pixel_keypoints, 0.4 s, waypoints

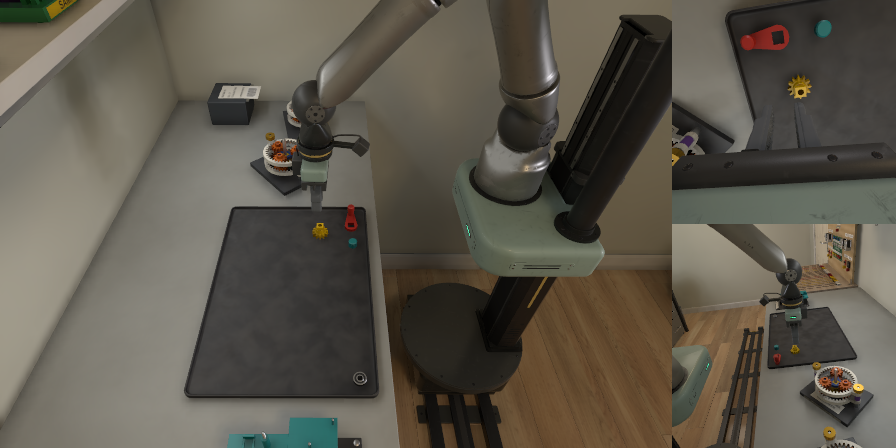R -40 -49 871, -1 71 71, -5 70 -71, 22. Base. Camera 662, 1 -71 -71

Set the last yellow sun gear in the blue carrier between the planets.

R482420501483477501483498501 B500500500
